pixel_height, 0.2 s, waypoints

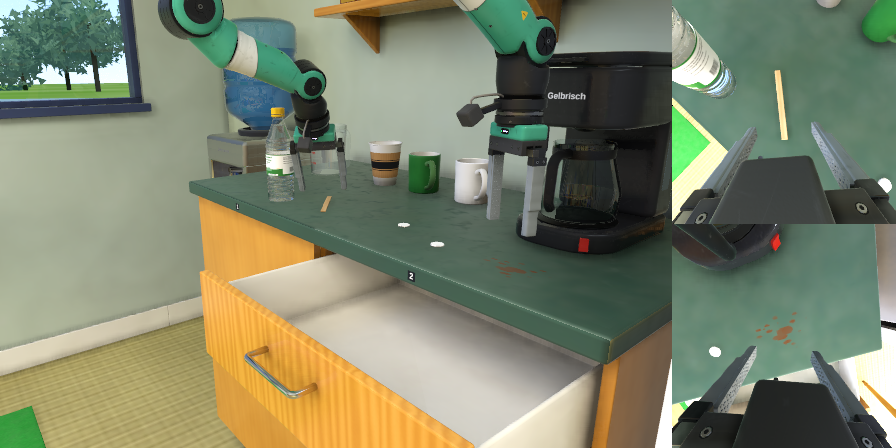R 252 204 728, 0 100 0, 26 0 -97, 80. L -32 227 1108, 10 90 42, 99 -6 -11, 80. Base. Camera 286, 0 28 96, 100 1 0

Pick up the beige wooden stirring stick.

R509218082500500500500 L322188050499499503468 B500500500
